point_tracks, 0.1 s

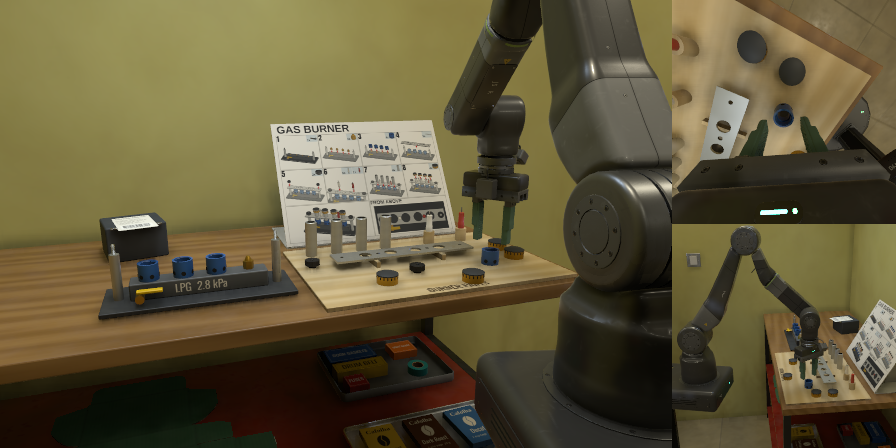R 299 22 981, 1 97 23, 74 15 -65, 46. Base. Camera 325, -1 -97 -24
0: (494.7, 172.2, 0.953)
1: (474.7, 231.5, 1.003)
2: (507.2, 237.3, 0.959)
base: (0.000, 0.000, 0.000)

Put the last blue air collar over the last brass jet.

0: (494.7, 177.2, 0.955)
1: (474.7, 236.2, 1.005)
2: (507.1, 242.2, 0.961)
